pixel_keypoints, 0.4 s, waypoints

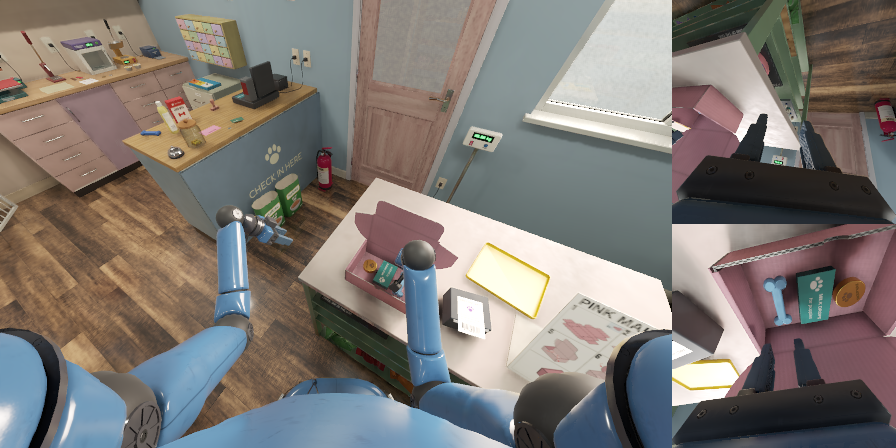R 247 148 748, 21 33 92, -85 -41 34, 29. L -190 48 836, 56 30 78, -54 -58 61, 46. Base. Head 0 50. Camera 1658, 0 -64 -77

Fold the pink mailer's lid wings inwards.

R576556501579570501565559501 L416499579447500536448519535 B500500500 E500500
